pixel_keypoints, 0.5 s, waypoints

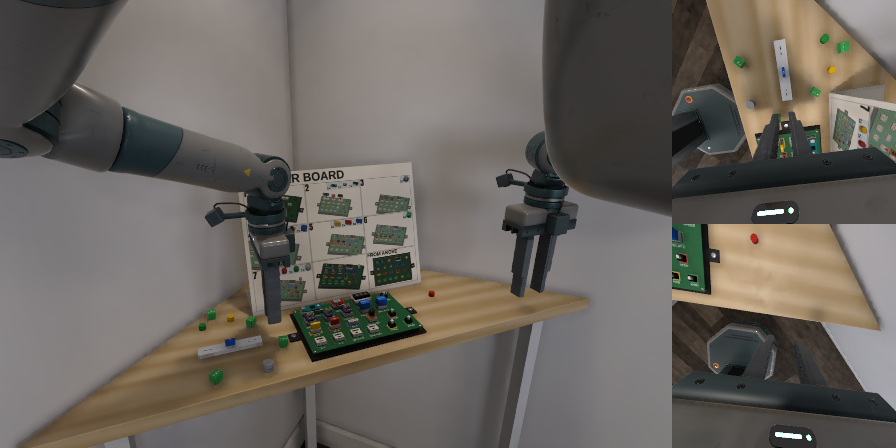R 372 122 724, 0 95 32, 93 -12 34, 40. L -118 166 698, 0 95 32, -35 -30 89, 18. Base. Camera 449, 0 -95 -32

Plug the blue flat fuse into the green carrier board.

R700505500678596500701588500 L385565484391645485392661484 B500500500
